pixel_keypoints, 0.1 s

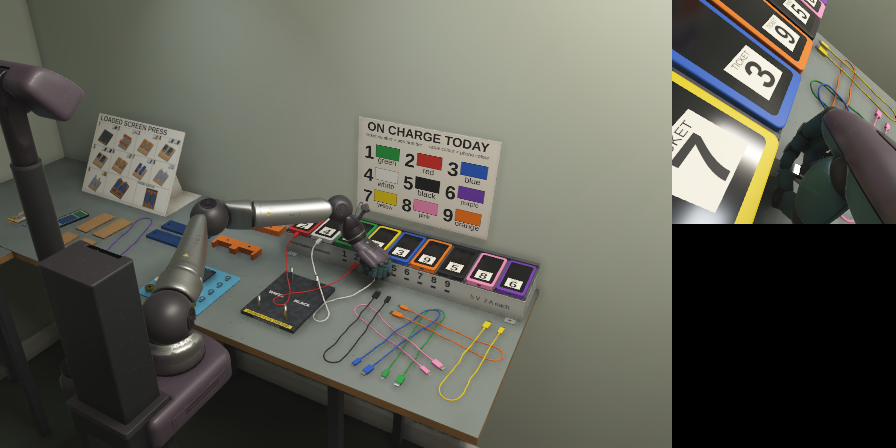R 116 158 1662, 1 86 50, 86 25 -45, 0, tips 16 39 106, 19 52 109, 7 44 65, -10 42 59, -22 41 53. Base. Camera 1802, 0 -87 -49

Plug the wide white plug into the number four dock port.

R540528500536579500542582500t502498498i500505497m500500505r500497504l500499504 B500500500
